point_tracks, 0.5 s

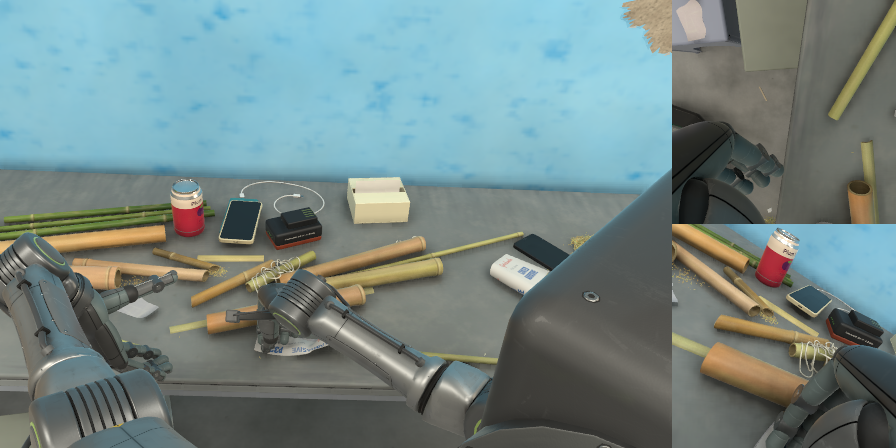R -122 208 1134, -19 77 61, -15 -64 76, 0, tips 19 48 147, 24 65 148, 5 65 148, -14 62 145, -33 64 130. L -269 145 989, 68 -6 73, 23 -93 -29, 114, tips 18 13 147, 25 -124 148, 5 -125 149, -15 -125 145, -33 -123 122. Camera 1641, 5 -82 -57
0: (274.3, 292.9, 1.060)
1: (266.0, 345.2, 1.126)
2: (265.2, 336.4, 1.141)
3: (0.019, 0.048, 0.147)
4: (0.024, 0.065, 0.148)
5: (0.005, 0.065, 0.148)
6: (-0.014, 0.062, 0.145)
7: (-0.033, 0.064, 0.130)
10: (84.9, 331.7, 0.901)
11: (167.1, 278.1, 0.969)
12: (153.8, 355.5, 1.008)
13: (0.018, 0.013, 0.147)
14: (0.025, -0.124, 0.148)
15: (0.005, -0.125, 0.149)
16: (-0.015, -0.125, 0.145)
17: (-0.033, -0.123, 0.122)

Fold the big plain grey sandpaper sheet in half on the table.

0: (274.5, 287.4, 1.065)
1: (266.7, 343.7, 1.122)
2: (266.1, 335.5, 1.139)
3: (0.019, 0.051, 0.146)
4: (0.024, 0.064, 0.148)
5: (0.005, 0.066, 0.149)
10: (85.0, 331.6, 0.902)
11: (167.1, 278.1, 0.970)
12: (153.8, 355.5, 1.008)
